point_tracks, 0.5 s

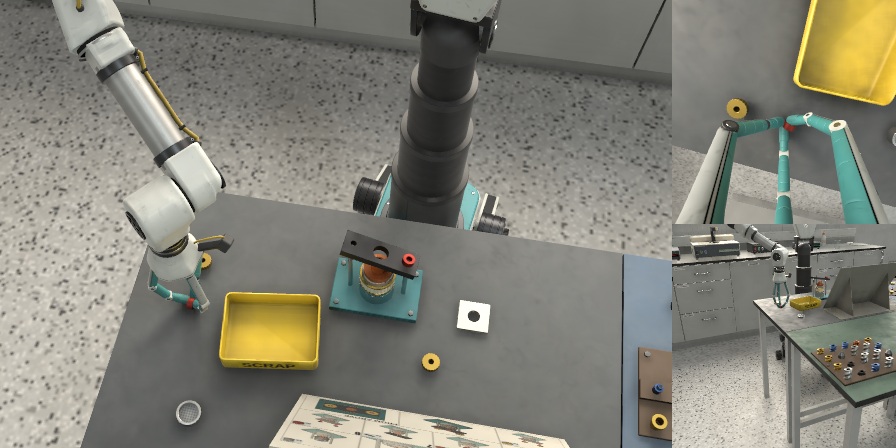R -247 126 1387, 1 49 87, -34 82 -46, 4, tips 0 -6 199, 9 6 199, -8 4 199. Base. Camera 2065, -1 -49 -87
0: (178.2, 265.3, 1.282)
1: (194.0, 290.8, 1.392)
2: (188.0, 302.9, 1.381)
3: (0.000, -0.006, 0.199)
4: (0.009, 0.006, 0.199)
5: (-0.008, 0.004, 0.199)
base: (0.000, 0.000, 0.000)

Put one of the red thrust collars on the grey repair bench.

0: (178.2, 265.6, 1.283)
1: (194.6, 289.5, 1.394)
2: (187.3, 304.5, 1.380)
3: (0.000, -0.009, 0.199)
4: (0.012, 0.007, 0.199)
5: (-0.010, 0.006, 0.200)
